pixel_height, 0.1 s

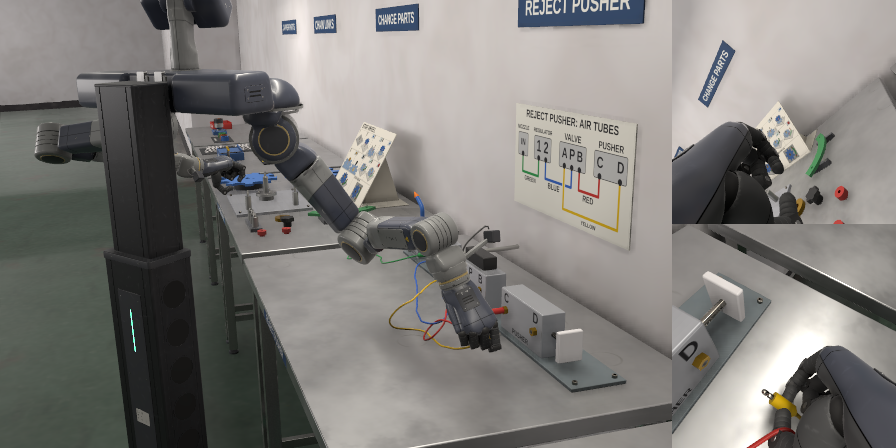R 260 588 1299, 21 90 39, 32 31 -89, 0, tips 18 37 105, 19 57 107, 6 45 63, -10 43 56, -22 42 51. L -317 439 2173, 39 79 47, -72 58 -39, 11, tips 17 -29 106, 17 -65 107, 6 -43 74, -10 -40 66, -22 -39 60. Base. Camera 631, -1 25 97, 100 4 0

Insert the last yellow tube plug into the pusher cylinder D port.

R484344042501500500500t503524484i506476482m500499500r500500500l501499500 L235185192t500500500i500500500m500501500r500500500l500500500 B500500500
